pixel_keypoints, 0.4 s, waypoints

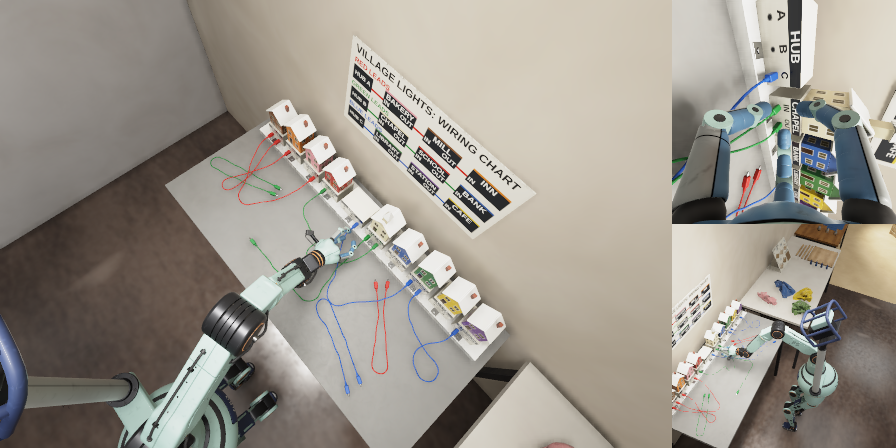R 42 50 1203, 65 -40 65, 68 -9 -73, 34, tips 0 -25 147, 22 12 147, -22 13 147. Base. Camera 1247, 5 -35 -93

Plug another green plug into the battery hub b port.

R469558486471529497485520502t500500500i500500500m499500500 B500500500
